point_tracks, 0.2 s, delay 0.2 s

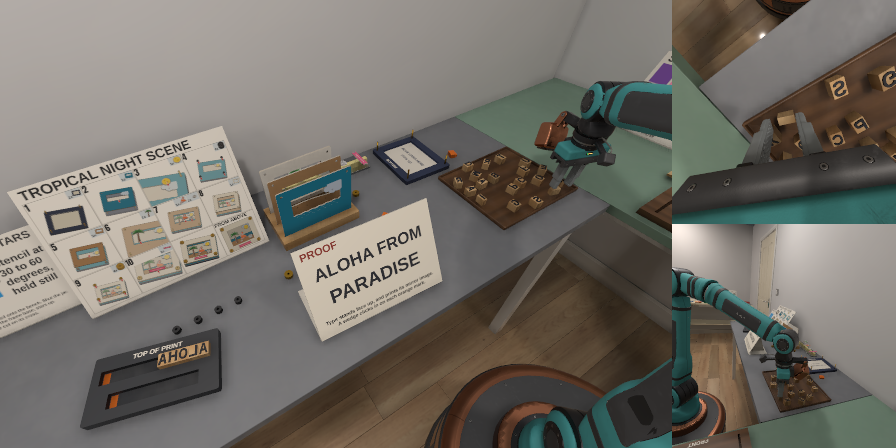R 609 -113 861, 5 68 73, -98 17 -9, 33. Base. Camera 632, -6 -68 -73
0: (584.1, 142.4, 0.774)
1: (570.0, 179.5, 0.864)
2: (552.0, 182.6, 0.859)
base: (0.000, 0.000, 0.000)

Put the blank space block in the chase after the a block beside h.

0: (581.5, 145.9, 0.781)
1: (568.2, 182.3, 0.871)
2: (550.3, 185.5, 0.866)
